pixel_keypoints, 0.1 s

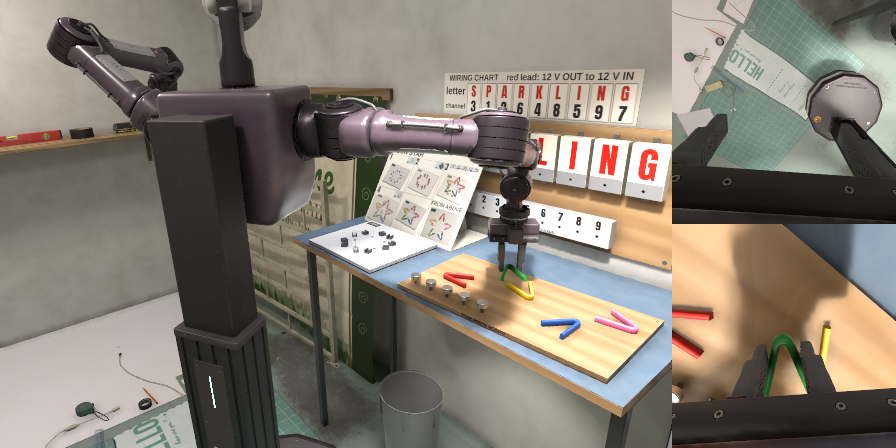R 435 106 1130, 6 94 33, 98 1 -19, 32. L -516 -229 1445, 5 94 33, 91 9 -40, 110. Base. Camera 571, -5 -94 -33

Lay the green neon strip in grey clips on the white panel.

R654489528643555524661555530 L332335500355393500323391500 B500500500
